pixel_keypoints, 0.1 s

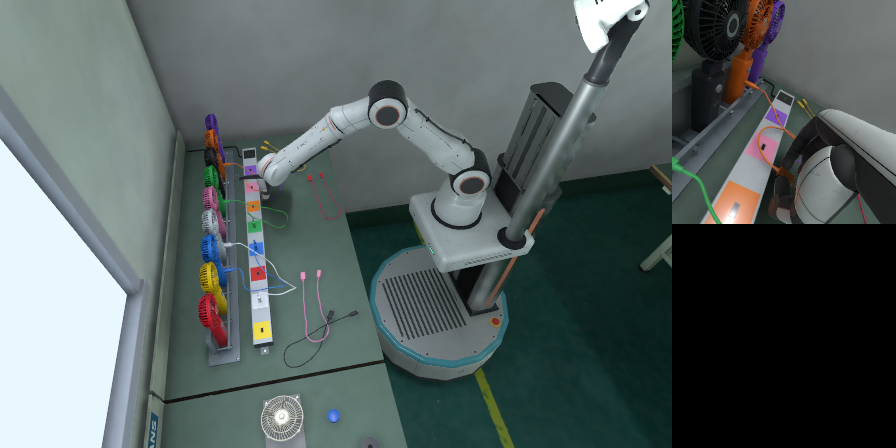R -273 -123 1541, -15 60 78, -13 -80 59, 2, tips 24 49 154, 25 83 157, 9 62 97, -14 58 86, -31 57 78. Base. Camera 1137, -1 -64 -77

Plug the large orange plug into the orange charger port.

R428421502427455504427452500t500502499i500498499m500500501r500500500l501500500 B500500500
